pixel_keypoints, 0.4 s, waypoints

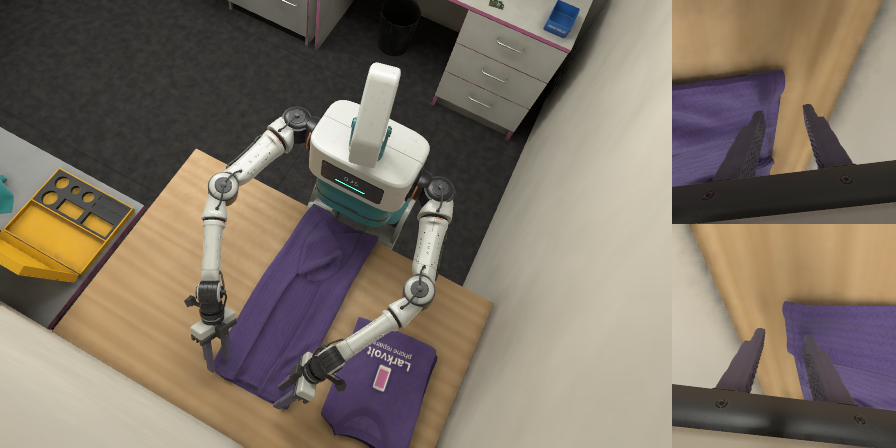R -353 415 1538, -1 88 48, 63 -37 69, 48. L -164 509 1512, -58 57 58, -11 65 -75, 48. Base. Camera 2456, 8 -41 -91

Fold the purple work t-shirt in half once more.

R384664502381720499392698505 L460728504434765503444740506 B500500500
